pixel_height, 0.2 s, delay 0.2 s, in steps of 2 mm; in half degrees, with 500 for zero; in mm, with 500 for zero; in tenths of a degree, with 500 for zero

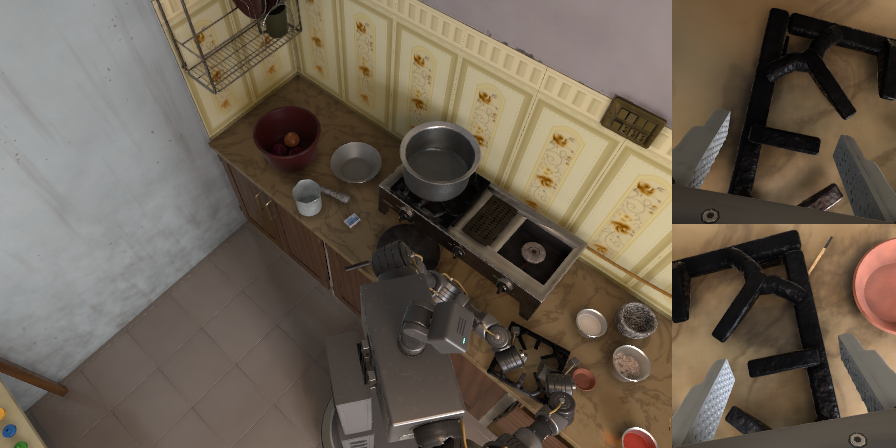R 652 1846 455, 27 87 42, 84 0 -54, 80. L 516 1846 544, 27 87 42, 84 0 -54, 80. Base. Camera 2692, -5 86 51, 100 6 0

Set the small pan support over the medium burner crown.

R551372410501500499500 L508348410500500500500 B500500500
